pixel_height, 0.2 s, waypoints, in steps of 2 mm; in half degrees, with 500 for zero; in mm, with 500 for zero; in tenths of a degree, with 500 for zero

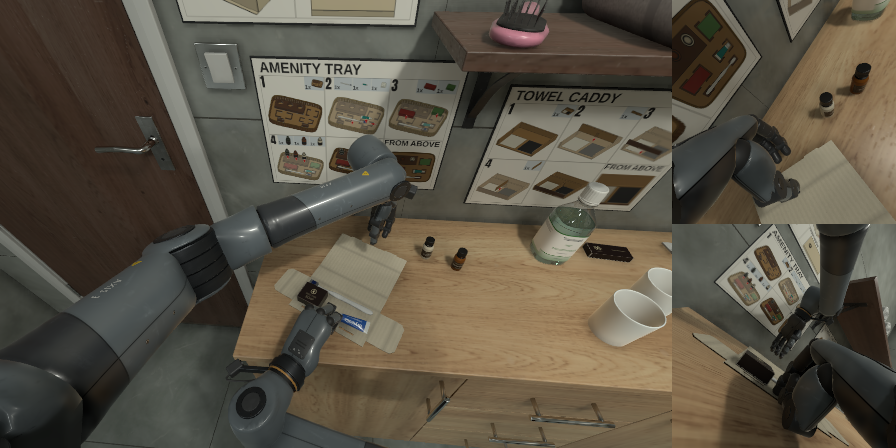R -22 575 300, 37 70 61, 37 -71 59, 0, tips 23 44 81, 23 45 123, 6 44 75, -13 40 67. L 103 521 485, -14 93 -35, -47 -37 -80, 34, tips 17 -21 124, 26 -72 125, 6 -70 124, -15 -73 121. Base. Camera 1388, 0 71 71, 100 0 0

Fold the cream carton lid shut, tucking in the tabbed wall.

R325317403498500499500t500500500i499489494m500500500r500500500 L377234431501500500501t500500500i500500500m500498501r500500500
